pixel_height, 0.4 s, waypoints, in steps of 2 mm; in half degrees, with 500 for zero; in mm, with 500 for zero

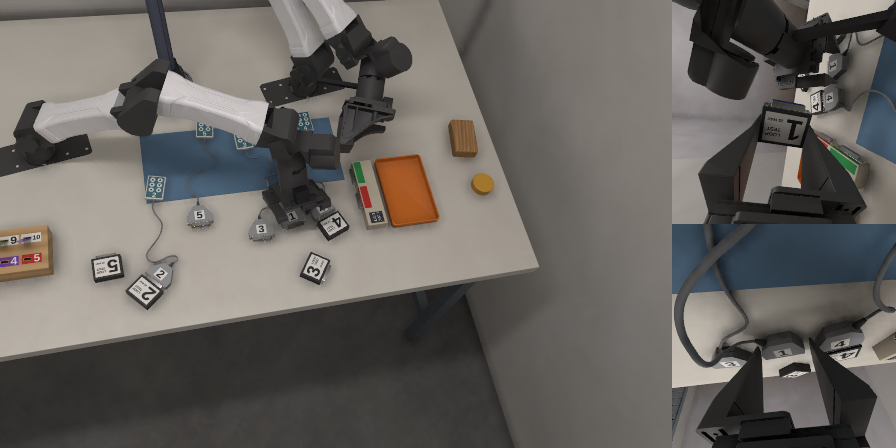R 82 1169 592, 21 86 -46, 92 -1 39, 62. L 167 1042 698, -11 27 -96, 0 96 28, 54. Camera 1984, 13 89 44, 99 -15 0

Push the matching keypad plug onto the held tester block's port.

R291213408501500500480 L340142471500500500490
